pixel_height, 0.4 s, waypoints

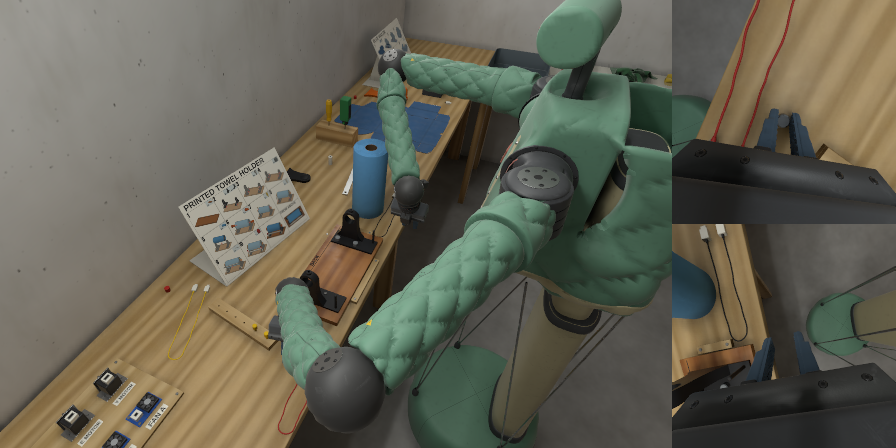R 243 975 1091, 16 93 34, 91 0 -42, 29. L -133 1075 644, -7 94 -33, -98 0 20, 17. Base. Camera 1098, 0 67 75, 100 1 0

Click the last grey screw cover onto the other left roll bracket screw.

R409222123 L288334091499505500483 B500500500
